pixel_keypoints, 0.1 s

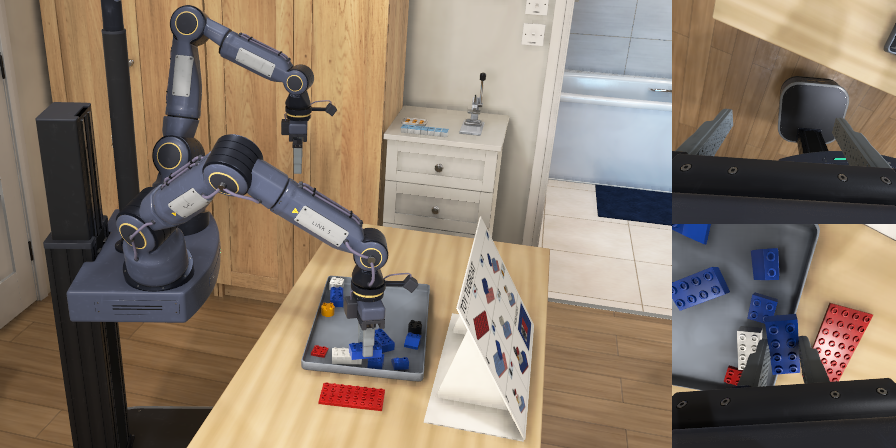R 61 252 1621, -2 91 42, 19 41 -89, 30. L -102 -170 2107, -3 91 42, 2 42 -91, 110. Camera 1798, 2 -91 -42

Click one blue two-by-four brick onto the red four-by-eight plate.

R525622480522693473522702489 L462341500
